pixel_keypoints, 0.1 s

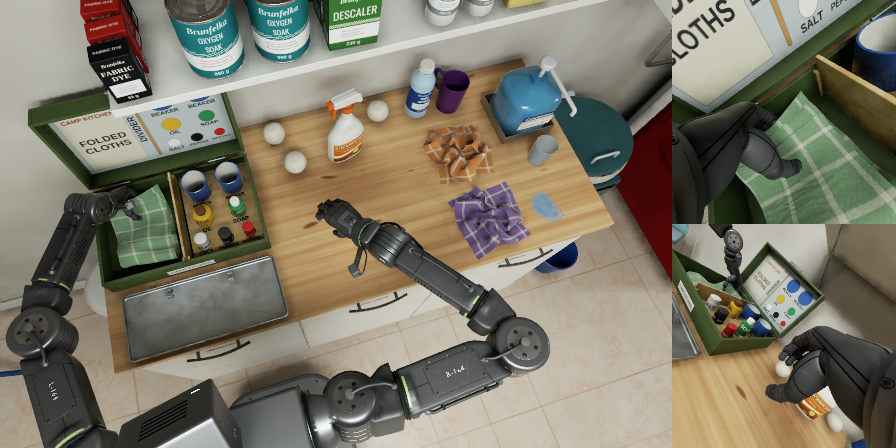R -17 1 1069, -28 10 95, -68 -72 -12, 37, tips 13 15 105, 17 64 105, 3 65 105, -10 65 102, -23 66 92. L -526 -36 1225, 23 46 85, 24 82 -51, 34, tips 13 -16 104, 18 -63 105, 3 -63 105, -11 -63 102, -23 -64 91. Base. Camera 2077, 1 -37 -93

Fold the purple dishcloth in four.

R507490500501515500482484500t500499500i500500500m500500500r500500500l500500500 L272437495302485497302464493t500501500i500500499m500500499r500499500l500500500
